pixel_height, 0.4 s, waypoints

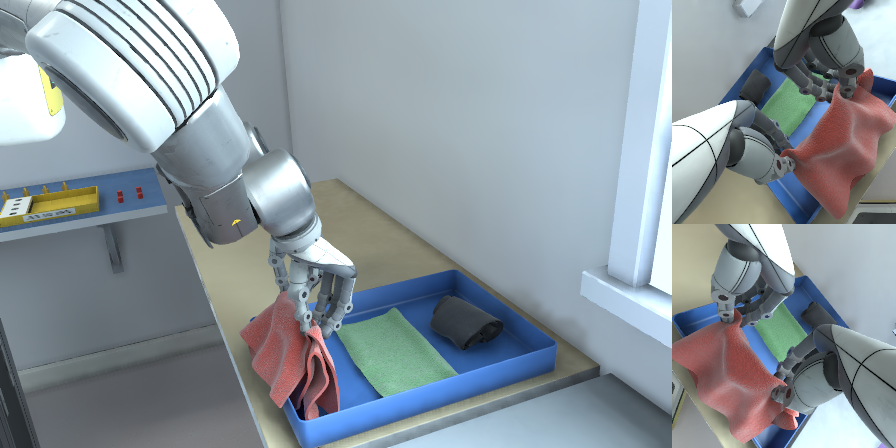R -60 440 729, -19 97 -16, 72 25 65, 3, tips 17 40 134, 25 60 135, 8 59 137, -11 52 132. L -104 440 843, -26 97 0, -97 -26 0, 3, tips 18 -47 134, 25 -66 135, 6 -65 135, -11 -61 131. Base. Camera 571, -2 37 93, 100 6 0

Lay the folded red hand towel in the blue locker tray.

R350344081496500503497t503528488i497485494m498486493r500500500 L322308079500500505497t503475488i498515495m500508497r500500500 B500500500
